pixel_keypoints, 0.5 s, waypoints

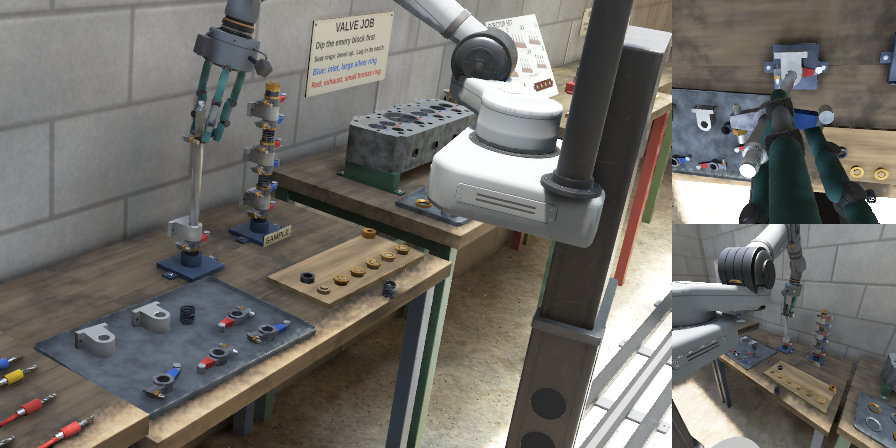R -253 -179 1770, -31 92 23, -13 -29 95, 38. Base. Camera 812, 12 -92 -37

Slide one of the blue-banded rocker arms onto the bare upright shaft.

R399332527371412518370408514 B500499500
